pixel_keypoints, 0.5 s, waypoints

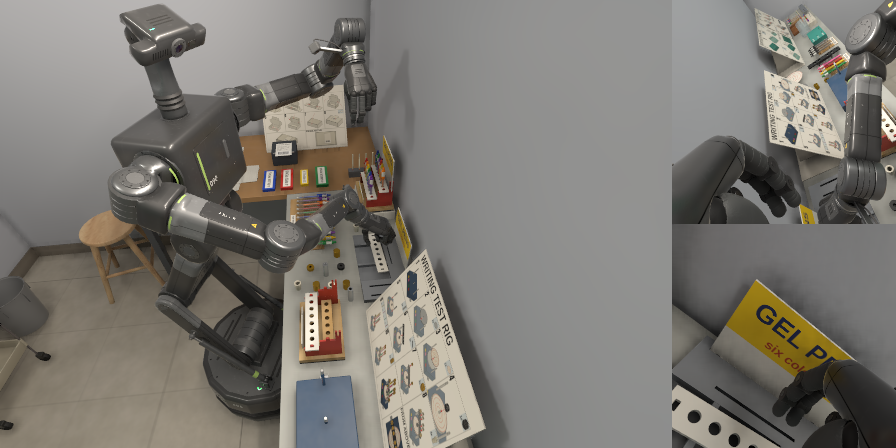R 140 58 1188, 6 74 67, 99 -10 2, 43, tips 14 18 124, 24 76 125, 6 76 125, -10 40 66, -21 39 60. L 52 -299 984, 3 77 64, -24 -61 75, 13, tips 15 -33 125, 23 -61 126, 6 -61 125, -10 -40 66, -21 -39 60. Base. Camera 928, -4 -74 -67

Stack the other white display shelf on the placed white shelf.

R541500527531540524551537526t500500500i500500500m500500500r500500500l501499500 L518274501516336504520345497t500500500i500500500m500499500r500499499l500500500 B500500500
